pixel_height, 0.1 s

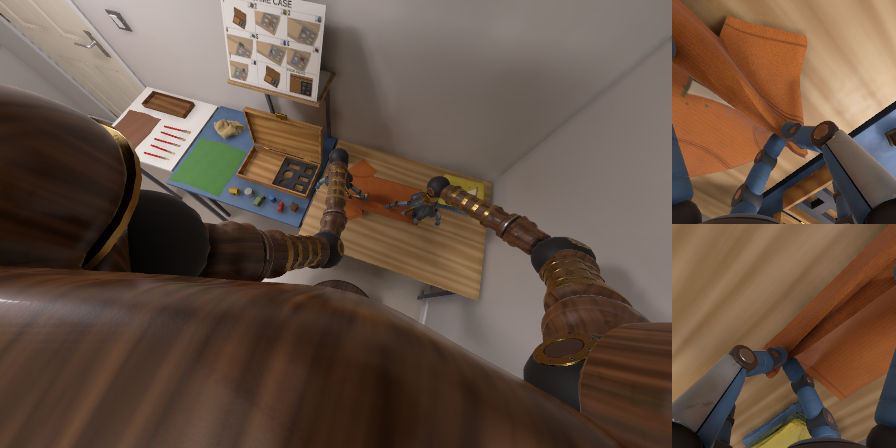R 385 1022 435, 0 100 0, 33 0 94, 0, tips 0 -8 178, 140 0 160, 0 11 179, -116 0 177. L 11 1023 567, 0 100 0, -33 0 -94, 0, tips 0 9 179, 139 0 161, 0 -11 179, -116 0 177. Base. Head 18 69. Camera 1127, 0 93 36, 100 0 0

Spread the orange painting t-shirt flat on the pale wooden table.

R415212125500500500500t500520486i500500500m500469478r500500500 L338188125500500500500t500477485i500500500m500532477r499500499
